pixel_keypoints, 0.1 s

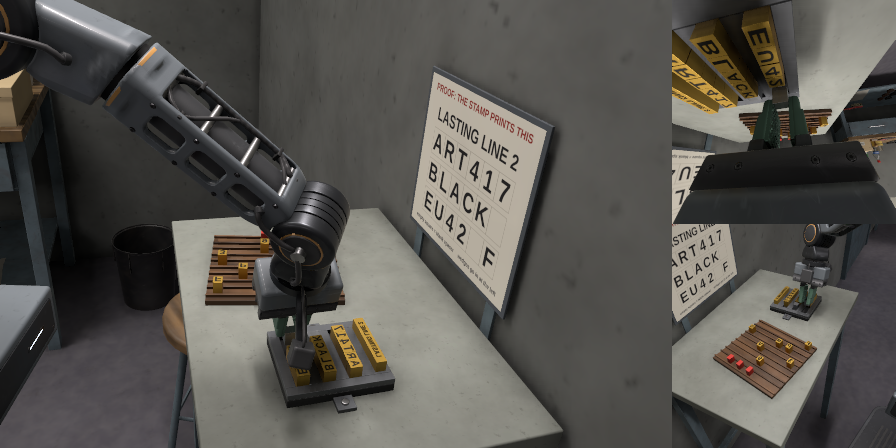R -61 121 737, -19 64 75, -95 8 -30, 15. Camera 1369, 8 -89 -45

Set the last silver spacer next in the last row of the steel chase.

R467574509460651505445654511
